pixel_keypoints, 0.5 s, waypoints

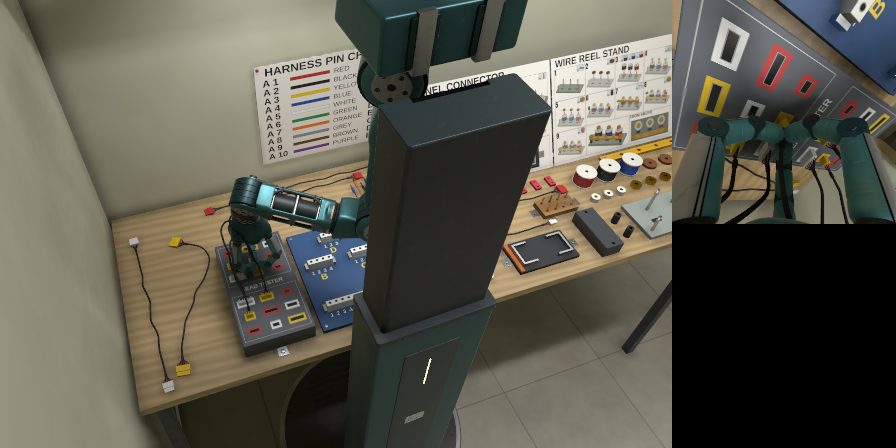R -183 99 1358, 7 82 56, 33 51 -79, 3, tips 0 -10 134, 8 5 135, -9 5 136. Base. Camera 1924, 2 -67 -75

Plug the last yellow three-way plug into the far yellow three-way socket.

R414504501420564499423570503t500503498i493496495m508495493 B500500500
